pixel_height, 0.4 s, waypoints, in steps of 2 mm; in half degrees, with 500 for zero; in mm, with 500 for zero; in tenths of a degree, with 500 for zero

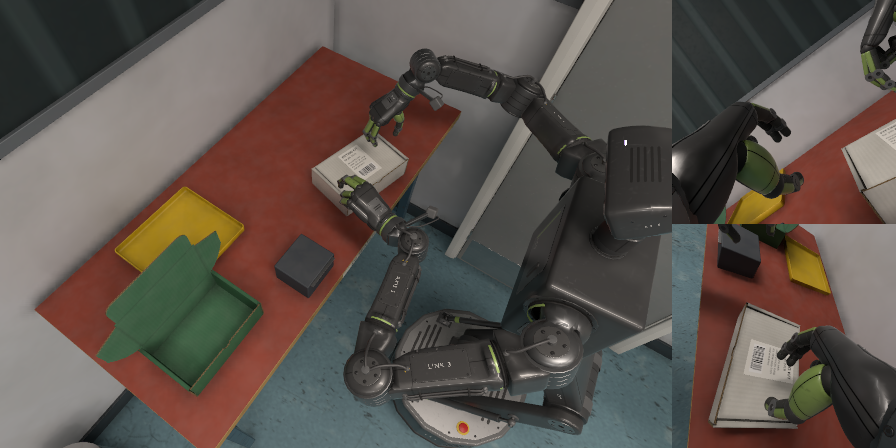R 165 910 828, 7 100 3, -92 7 -39, 52, tips 15 13 124, 24 80 126, 6 80 126, -10 40 65, -22 40 59. L 63 885 609, -49 68 55, 45 74 -50, 50, tips 15 -14 124, 24 -79 125, 6 -79 125, -10 -40 66, -21 -39 60. Base. Camera 1969, 3 86 51, 100 -3 0

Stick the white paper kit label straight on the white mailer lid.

R392121546499504501498t500500500i499498499m501499499r500501501l501499501 L349195544500500500500t500501500i500500500m500500500r500500500l500500500 B500500500
